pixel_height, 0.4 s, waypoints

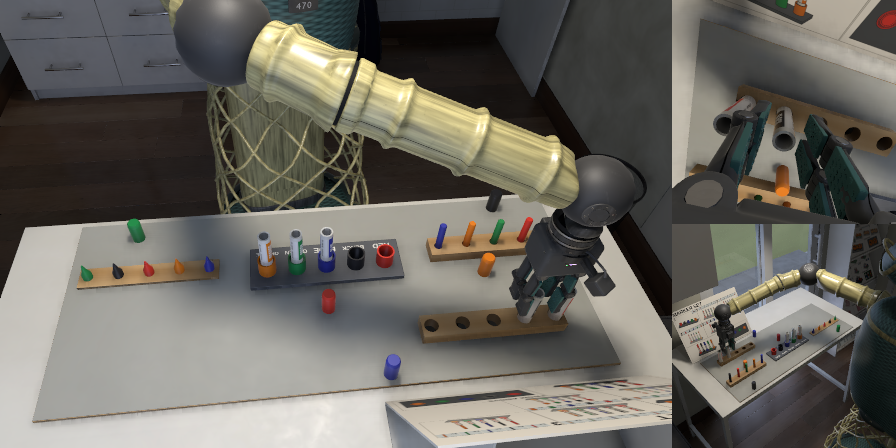R 326 686 453, 0 100 0, -99 0 -12, 39. Camera 781, 2 76 65, 100 -2 0

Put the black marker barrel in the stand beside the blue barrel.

R536294095500500500468
